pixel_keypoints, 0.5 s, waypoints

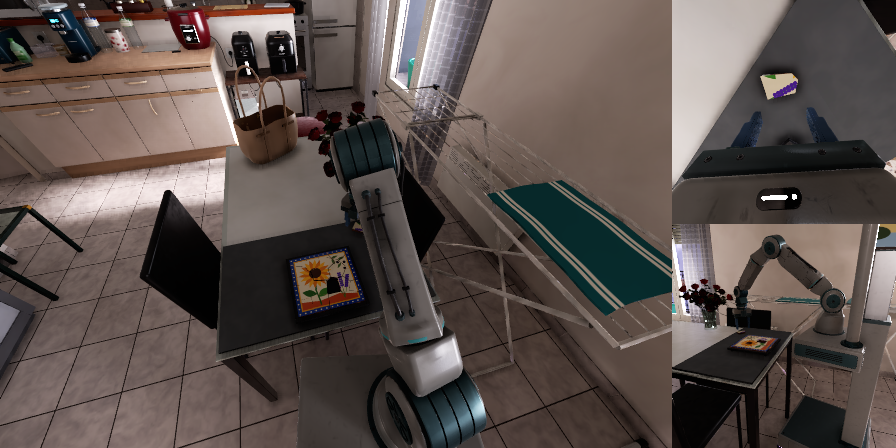R 76 8 907, 0 68 73, 86 37 -34, 64. Base. Camera 1490, 0 -68 -74

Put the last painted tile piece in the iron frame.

R526460539514492531534500540 B500500500
